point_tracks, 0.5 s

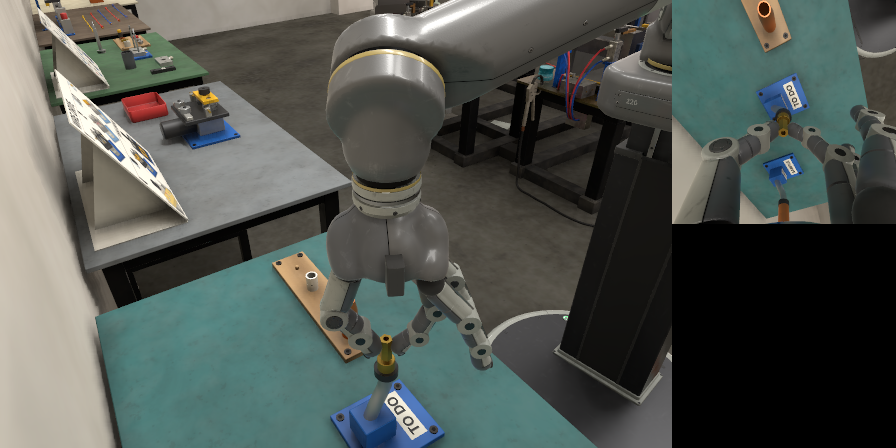R 55 125 528, 6 83 56, 100 -7 0, 8, tips 0 -17 175, 30 95 176, 0 13 178, -30 95 176. Camera 561, -6 -83 -55
0: (385.7, 249.7, 0.461)
1: (373.3, 338.8, 0.528)
2: (398.6, 337.1, 0.528)
3: (0.000, -0.017, 0.175)
4: (0.030, 0.095, 0.176)
5: (0.000, 0.013, 0.178)
6: (-0.030, 0.095, 0.176)

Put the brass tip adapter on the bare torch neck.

0: (386.0, 249.5, 0.461)
1: (369.2, 340.7, 0.526)
2: (403.0, 334.9, 0.530)
3: (0.000, -0.023, 0.175)
5: (0.000, 0.019, 0.178)
